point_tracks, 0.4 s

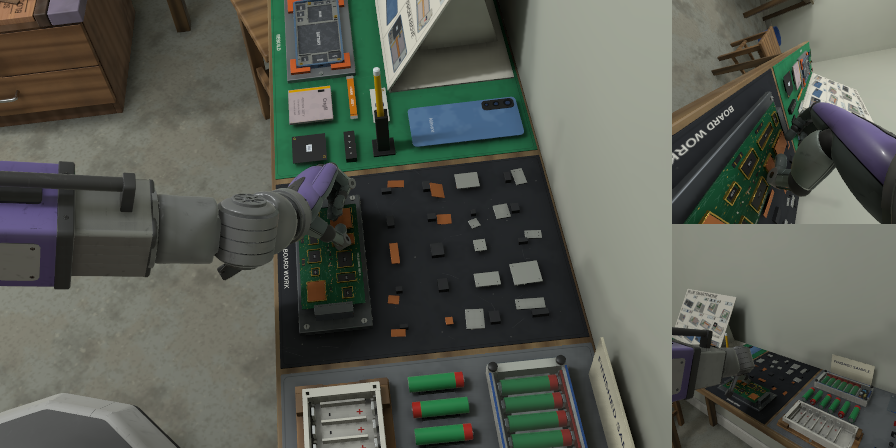R 14 -6 1097, 68 35 64, -12 -82 57, 7, tips 18 28 104, 18 67 105, 7 34 78, -8 30 71, -17 30 63. Base. Camera 908, -10 -58 -81
0: (280.1, 184.4, 1.019)
1: (346.7, 226.8, 1.089)
2: (344.2, 210.2, 1.104)
3: (0.018, 0.028, 0.104)
4: (0.018, 0.067, 0.105)
5: (0.007, 0.034, 0.078)
6: (-0.008, 0.030, 0.071)
7: (-0.017, 0.030, 0.063)
base: (0.000, 0.000, 0.000)

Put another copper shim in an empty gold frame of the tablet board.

0: (281.1, 184.4, 1.021)
1: (347.4, 226.2, 1.091)
2: (345.3, 211.7, 1.104)
3: (0.018, 0.030, 0.103)
4: (0.018, 0.063, 0.104)
6: (-0.008, 0.029, 0.070)
7: (-0.017, 0.031, 0.064)
